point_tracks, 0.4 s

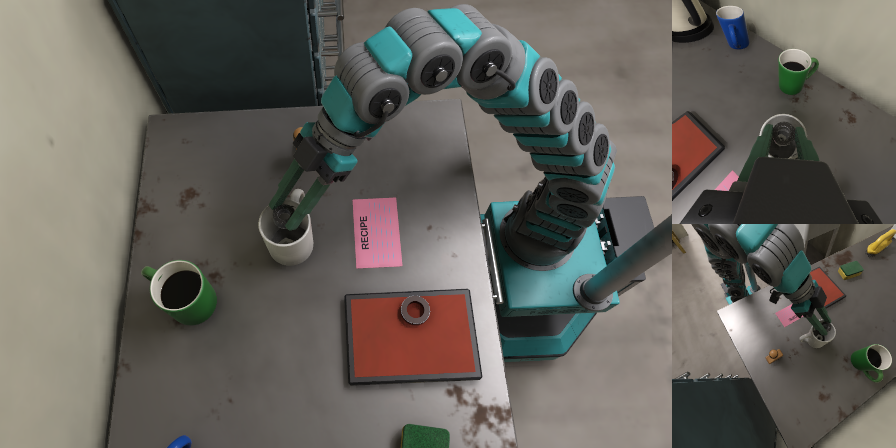R -75 -18 800, -51 68 53, -60 -72 34, 32. Camera 1727, -3 -41 -91
0: (325.0, 149.8, 0.736)
1: (294.8, 223.3, 0.791)
2: (274.8, 198.3, 0.809)

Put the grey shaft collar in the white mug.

0: (323.2, 157.4, 0.750)
1: (291.8, 226.7, 0.807)
2: (275.8, 206.7, 0.821)
